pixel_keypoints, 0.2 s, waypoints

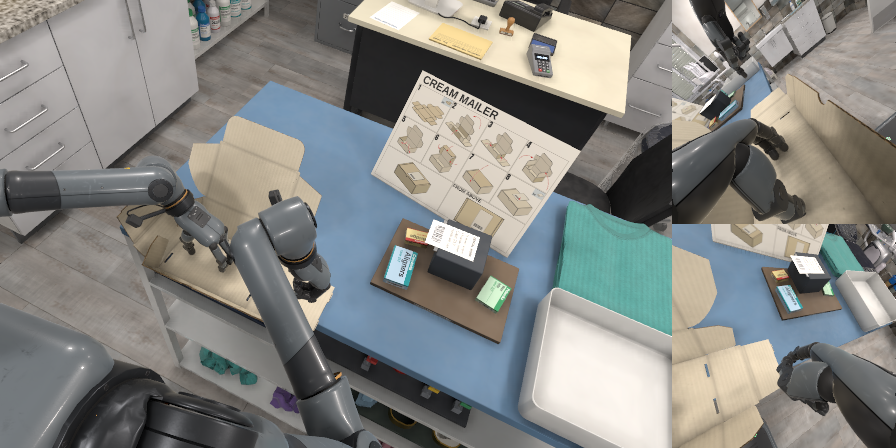R -87 121 884, -53 57 63, 84 22 51, 0, tips 39 81 94, 30 113 120, 6 40 74, -13 37 73. L -288 73 1041, -11 61 78, -92 -35 14, 65, tips 17 -6 124, 27 -89 125, 6 -86 124, -13 -40 67. Base. Camera 1767, 12 -62 -78

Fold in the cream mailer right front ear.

R486542504450591503459593503t497496501i500498501m500500493r500500487 L368504511354541509389564510t500501500i500501500m500489502r500500501 B500500500
